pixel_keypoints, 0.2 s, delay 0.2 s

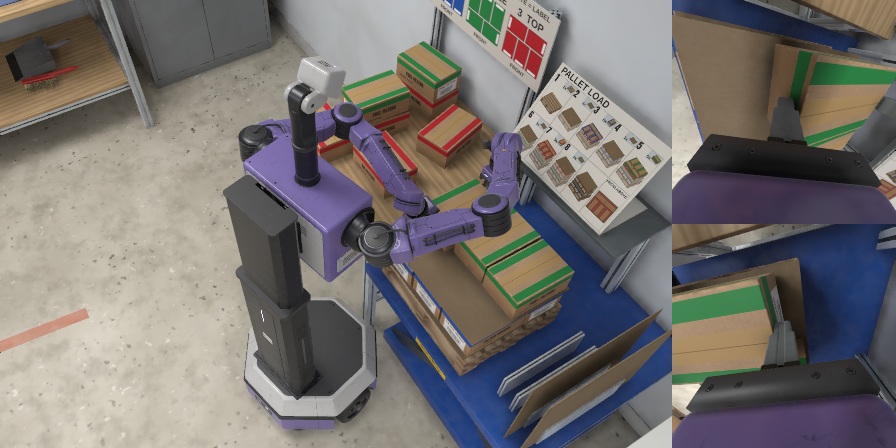R 491 -99 1972, -3 62 79, 87 -37 33, 0. L 293 -1 1911, 43 33 84, 75 -64 -13, 0. Base. Camera 1705, -2 -60 -80

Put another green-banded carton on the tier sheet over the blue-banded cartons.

R661418505650458504654455504 L581482505597497504590506505 B500500500
